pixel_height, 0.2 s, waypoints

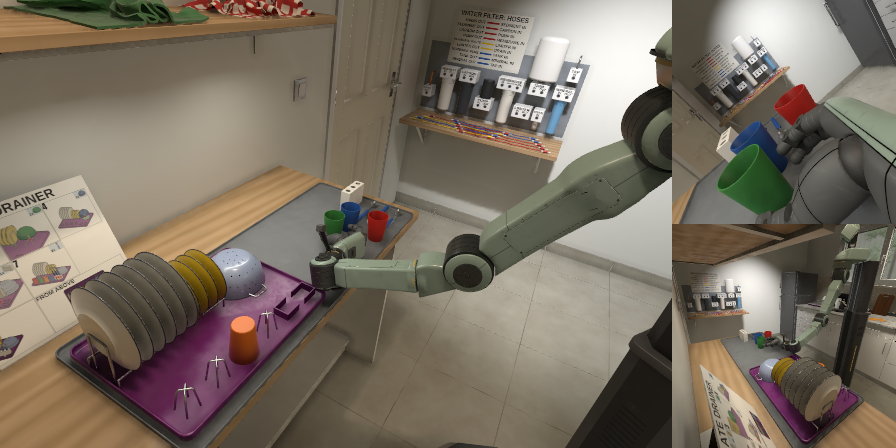R 65 678 1064, -33 27 90, 94 0 34, 70, tips 19 12 149, 30 101 150, 8 101 150, -14 49 79. Base. Camera 726, 5 52 85, 100 -9 0

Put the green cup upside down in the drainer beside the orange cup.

R334228046499501499501t500500500i500500500m500501500r500501498 B500500500
